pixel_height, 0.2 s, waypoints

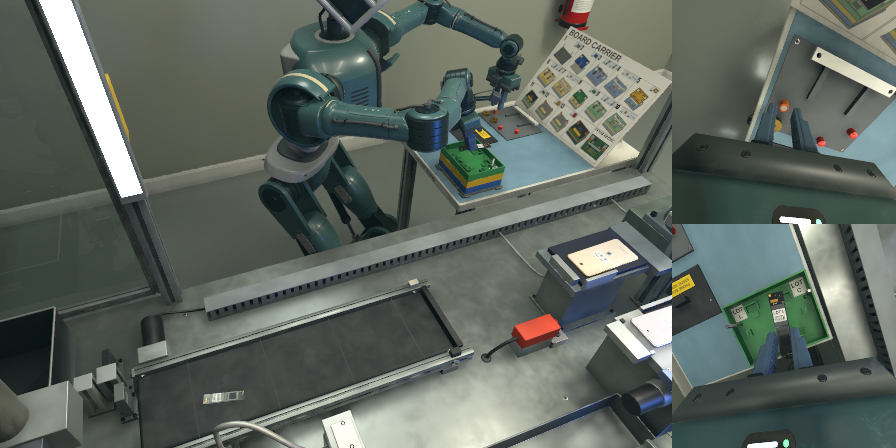R 374 786 1143, 34 94 5, 17 -1 -98, 19. L 561 877 1518, 0 100 -1, 50 -1 -87, 21. Base. Camera 894, -1 69 72, 100 1 0

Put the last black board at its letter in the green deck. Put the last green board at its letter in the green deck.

R464140093501484500494 L496103017 B500500500
